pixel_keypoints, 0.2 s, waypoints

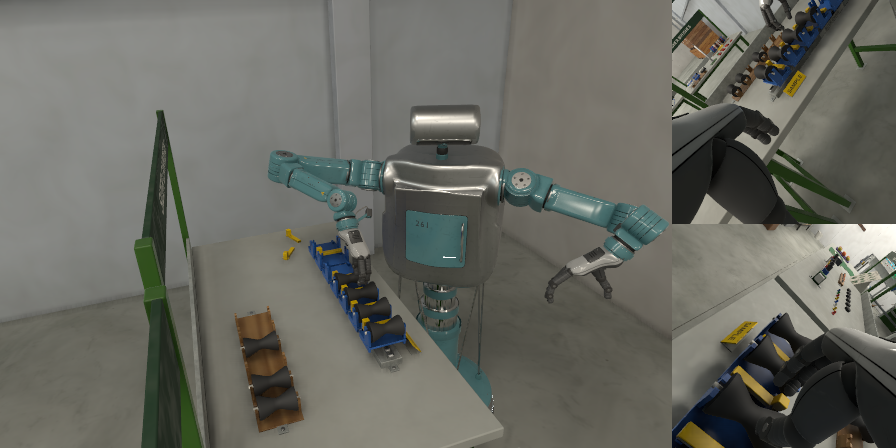R 69 149 1353, 2 91 41, 31 38 -87, 36, tips 15 21 124, 21 72 126, 4 72 126. L 581 175 1128, 5 91 42, 100 -3 -6, 96, tips 15 22 118, 21 -115 119, 5 -115 120. Base. Camera 849, -5 -91 -42

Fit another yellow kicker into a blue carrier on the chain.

R523520500518568503527584497t500499500i500500500m500500500 L747542500t500500500i500500500 B500502491
